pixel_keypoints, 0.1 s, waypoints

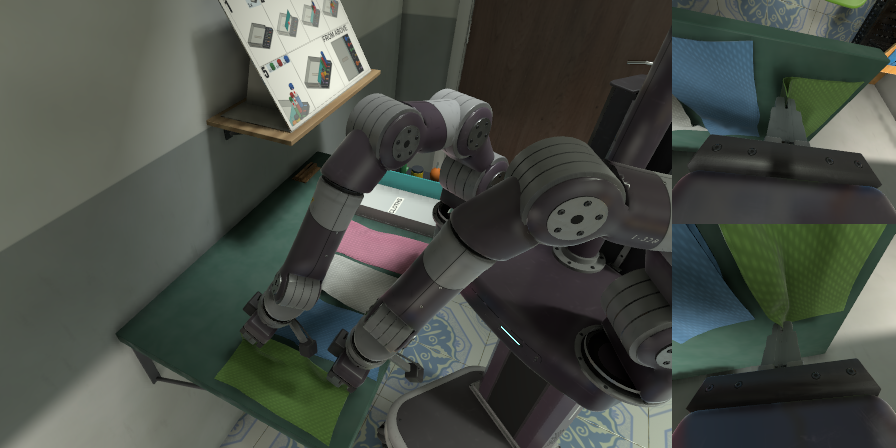R -165 219 783, -46 53 71, -46 54 -71, 2. L 2 274 713, -34 61 71, -47 54 -70, 2. Base. Camera 704, -1 -77 -64

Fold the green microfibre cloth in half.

R440628518422657513417665519 L528684519500727520505715514 B500500500
